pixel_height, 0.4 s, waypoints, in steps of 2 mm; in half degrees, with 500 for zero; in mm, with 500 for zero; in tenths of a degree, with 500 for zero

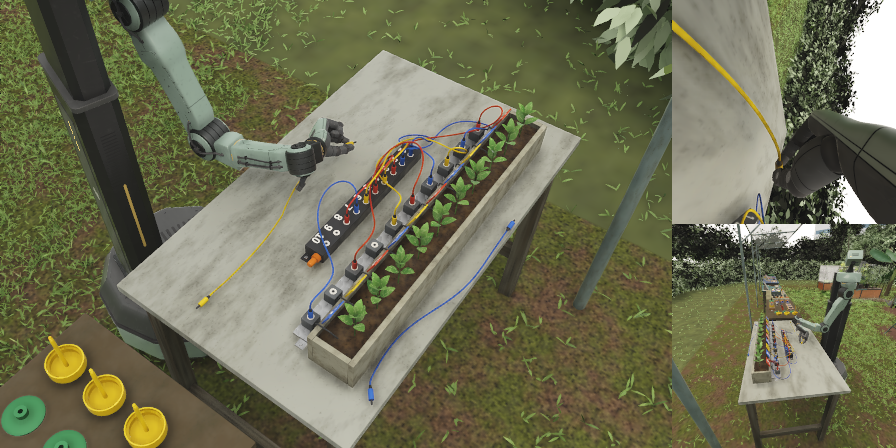R 34 1398 1439, 78 51 37, -41 -3 91, 0, tips 20 43 148, 22 71 150, 8 53 80, -13 50 71. Base. Camera 2270, 0 77 63, 100 0 0

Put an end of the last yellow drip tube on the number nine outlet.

R336139452499550503500t501511497i501490497m500500497r500501498 B500500500
